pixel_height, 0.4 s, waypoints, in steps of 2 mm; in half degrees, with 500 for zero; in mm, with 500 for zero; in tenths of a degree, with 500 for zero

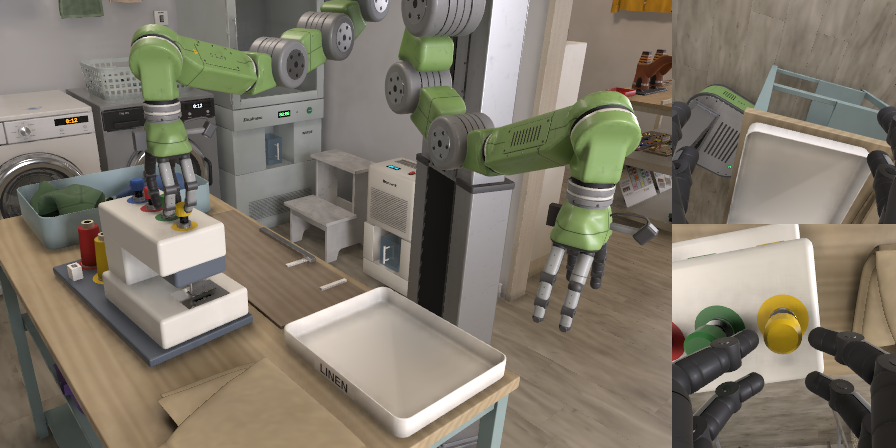R -284 367 949, 0 100 0, 58 0 -81, 34, tips 18 -25 147, 18 25 146, -18 24 146, -18 -24 147. L 349 424 737, 0 100 0, -61 0 -79, 126, tips 18 74 147, 18 -74 147, -18 -74 147, -18 74 147. Base. Camera 1422, 1 39 92, 100 -1 0

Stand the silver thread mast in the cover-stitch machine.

R202187538501491500499t500501500i500499500m500500500r500499500 L568295499500500500500 B500500500
